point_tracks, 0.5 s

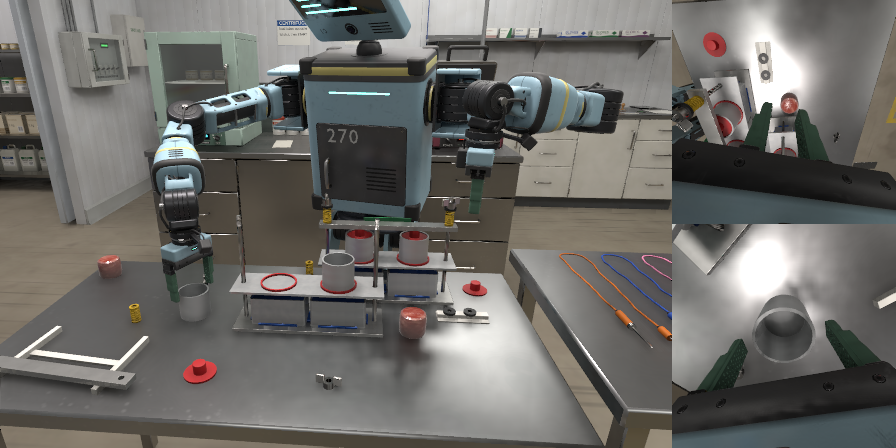R -344 151 1057, 0 93 36, -51 31 -80, 95. L 285 -39 902, 0 94 35, -35 33 -88, 29. Base. Camera 587, 0 -94 -35
0: (185.4, 240.0, 1.014)
1: (209.4, 276.2, 1.103)
2: (172.3, 296.6, 1.011)
10: (481.3, 145.5, 0.860)
11: (473.3, 207.5, 0.881)
12: (475.1, 200.6, 0.923)
base: (0.000, 0.000, 0.000)

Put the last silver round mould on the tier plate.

0: (186.6, 248.8, 1.022)
1: (210.3, 284.1, 1.111)
2: (173.6, 305.0, 1.018)
10: (481.3, 145.4, 0.860)
11: (473.2, 207.4, 0.881)
12: (475.1, 200.5, 0.924)
